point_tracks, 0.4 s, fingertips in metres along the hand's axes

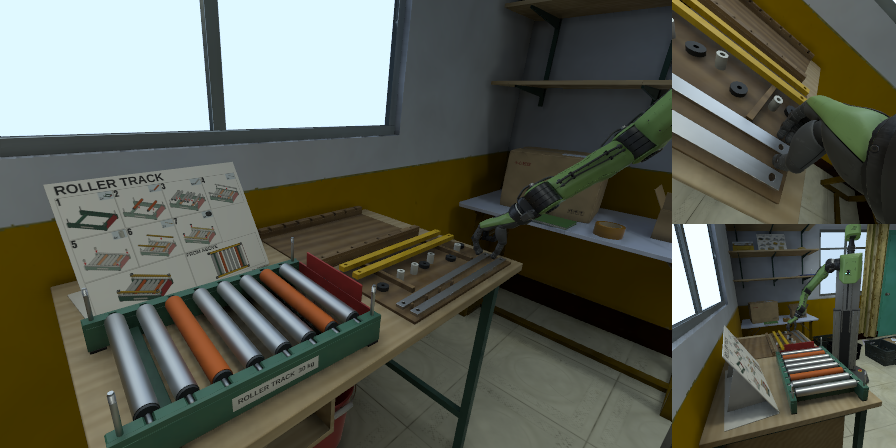R 455 86 1057, -5 93 35, -68 -29 67, 27, tips 15 26 124, 23 69 126, 6 69 125, -10 40 66. Base. Camera 445, 4 -94 -34
0: (494.2, 213.9, 1.015)
1: (493.5, 254.2, 1.041)
2: (478.2, 248.7, 1.073)
3 thumb: (0.015, 0.026, 0.124)
4 index: (0.023, 0.069, 0.126)
5 middle: (0.006, 0.069, 0.125)
6 ring: (-0.010, 0.040, 0.066)
base: (0.000, 0.000, 0.000)

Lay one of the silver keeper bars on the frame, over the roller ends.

0: (493.6, 214.0, 1.017)
1: (488.9, 252.7, 1.052)
2: (481.4, 250.0, 1.068)
3 thumb: (0.015, 0.034, 0.125)
4 index: (0.023, 0.062, 0.126)
5 middle: (0.006, 0.060, 0.125)
6 ring: (-0.010, 0.040, 0.067)
